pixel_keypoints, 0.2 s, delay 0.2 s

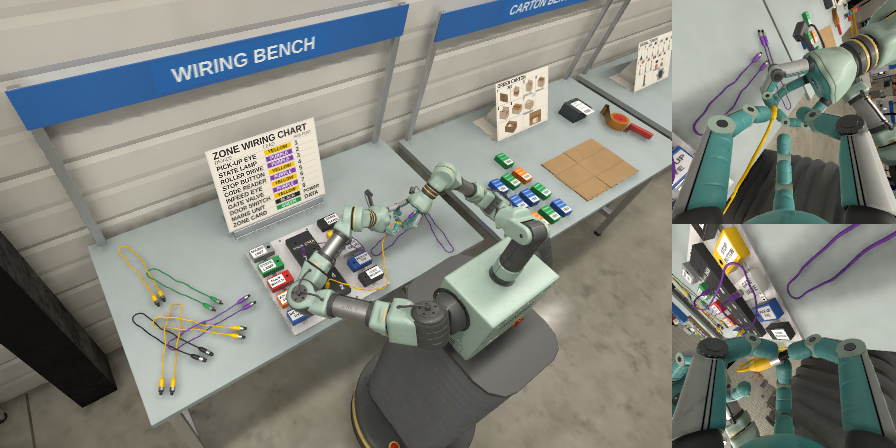R 238 6 1555, -59 74 32, 78 62 -1, 13, tips 0 -16 131, 11 7 131, -13 7 131. L 204 -18 1483, 64 0 77, 51 -75 -42, 34, tips 0 25 146, 22 -13 147, -21 -12 146. Base. Camera 1332, 9 -63 -77

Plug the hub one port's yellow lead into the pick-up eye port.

R584464500561499500566504500t500510493i495496497m511490490 L542495525564487525555504524t500500500i500500500m500500500 B500500500
